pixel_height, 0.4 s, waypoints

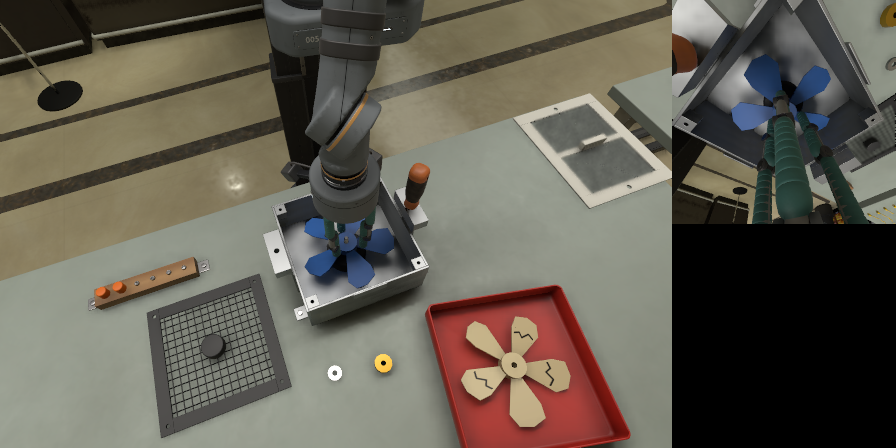R -5 619 327, 0 100 0, 34 0 -94, 45. Base. Camera 687, -4 86 50, 100 4 0

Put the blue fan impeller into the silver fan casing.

R346238070501500501505 B500500500
